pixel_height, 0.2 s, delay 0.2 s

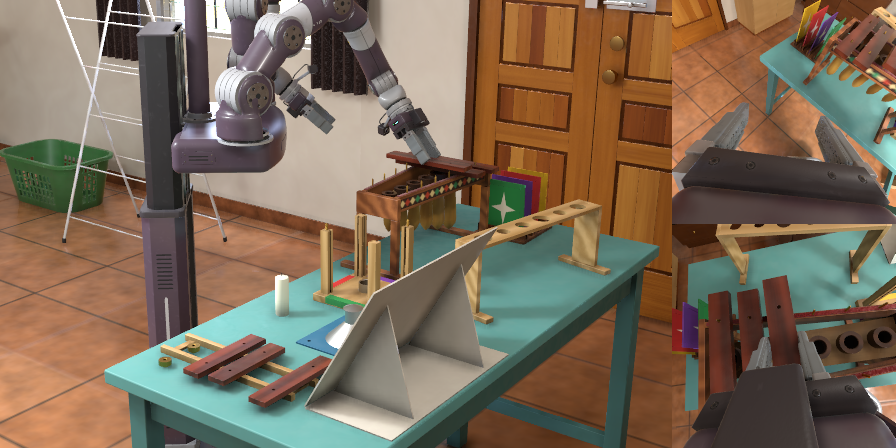R 232 675 2503, 51 76 -41, -60 -2 -80, 39. L -21 668 2814, 75 65 -7, -6 -4 -100, 94. Base. Camera 926, 0 32 95, 100 0 0

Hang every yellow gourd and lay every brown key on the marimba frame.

R427156249500500500491 L327123259500500500500 B500500500
